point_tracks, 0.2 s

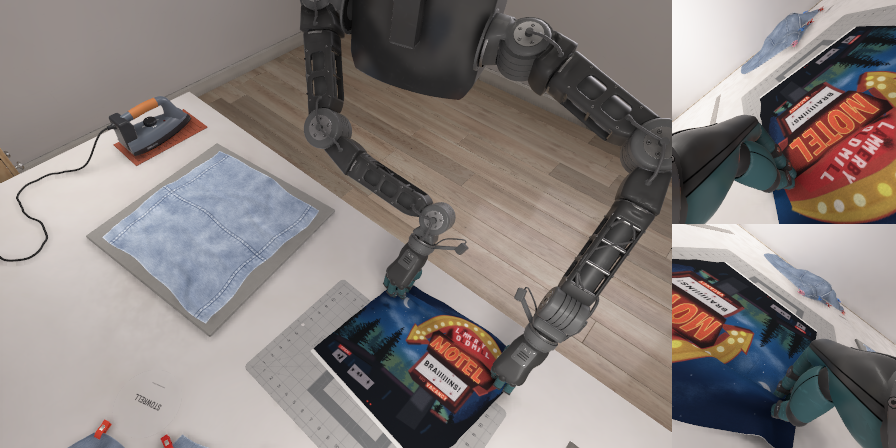R 167 175 1116, -1 64 77, -73 52 -44, 1, tips 16 35 125, 22 50 125, 4 51 126, -13 47 122. L 360 339 982, 1 63 78, 74 -53 42, 0, tips 15 -41 126, 22 -48 125, 5 -46 125, -12 -47 122. Base. Camera 986, 1 -64 -77
0: (407.5, 265.2, 1.024)
1: (403.8, 289.7, 1.120)
2: (398.4, 294.5, 1.111)
3: (0.016, 0.035, 0.125)
4: (0.022, 0.050, 0.125)
5: (0.004, 0.051, 0.126)
6: (-0.013, 0.047, 0.122)
10: (513.3, 354.0, 0.889)
11: (499.6, 372.6, 0.986)
12: (494.3, 378.7, 0.977)
13: (0.015, -0.041, 0.126)
14: (0.022, -0.048, 0.125)
15: (0.005, -0.046, 0.125)
16: (-0.012, -0.047, 0.122)
base: (0.000, 0.000, 0.000)

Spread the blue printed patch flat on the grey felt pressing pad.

0: (406.9, 265.5, 1.026)
1: (403.1, 289.9, 1.123)
2: (397.9, 294.6, 1.114)
3: (0.016, 0.050, 0.120)
4: (0.021, 0.043, 0.122)
5: (0.005, 0.047, 0.123)
6: (-0.013, 0.047, 0.121)
10: (515.6, 351.1, 0.880)
11: (501.6, 370.1, 0.977)
12: (496.3, 376.2, 0.969)
13: (0.016, -0.046, 0.124)
14: (0.022, -0.050, 0.125)
15: (0.004, -0.053, 0.126)
16: (-0.013, -0.055, 0.123)
